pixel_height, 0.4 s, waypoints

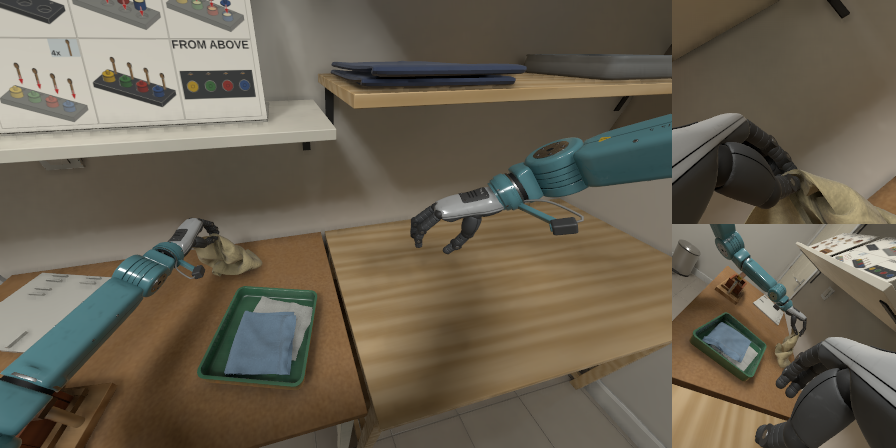R 200 314 334, -20 98 4, -96 -20 18, 45, tips 15 17 124, 21 76 125, 4 76 125. L -360 435 497, 12 75 65, 8 65 -76, 0, tips 17 -44 123, 21 -57 124, 6 -51 126. Base. Head -12 38. Camera 592, 0 62 79, 100 0 0

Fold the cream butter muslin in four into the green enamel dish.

R433243278500500500501t500500500i500500500m500500500 L213225194499500500500t502476488i499515494m499511495 B500500500 E499500
